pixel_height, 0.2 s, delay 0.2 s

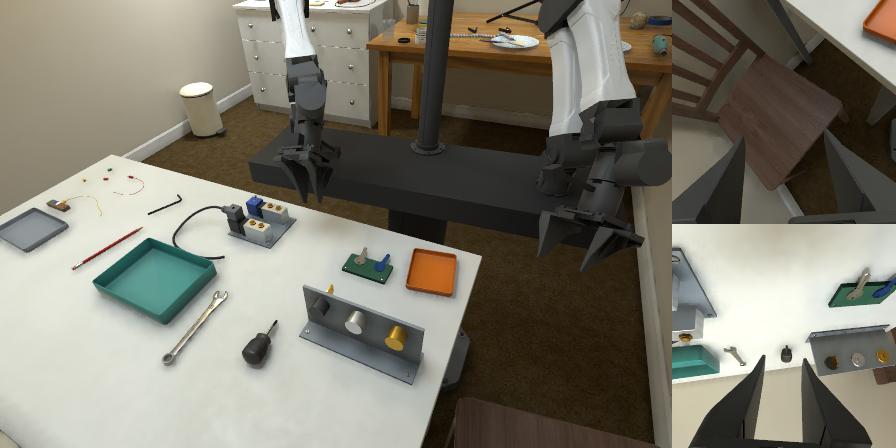R -82 476 666, -15 70 -70, 88 -23 -41, 35. L 354 487 464, -35 77 -54, -45 37 81, 75. Camera 587, -4 64 77, 100 7 0

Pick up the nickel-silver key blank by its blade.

R353208098516489506496
